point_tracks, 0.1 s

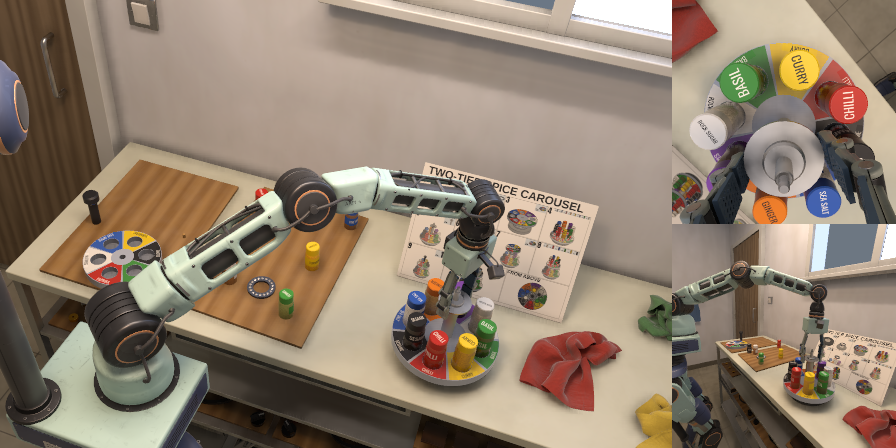R 257 164 1487, -6 73 68, -71 45 -54, 70. Base. Camera 1302, 6 -73 -68
0: (465.1, 260.5, 1.405)
1: (467.2, 288.6, 1.511)
2: (441.3, 309.9, 1.462)
base: (0.000, 0.000, 0.000)

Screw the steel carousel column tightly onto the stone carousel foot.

0: (465.2, 259.8, 1.406)
1: (472.4, 295.5, 1.498)
2: (435.9, 301.9, 1.477)
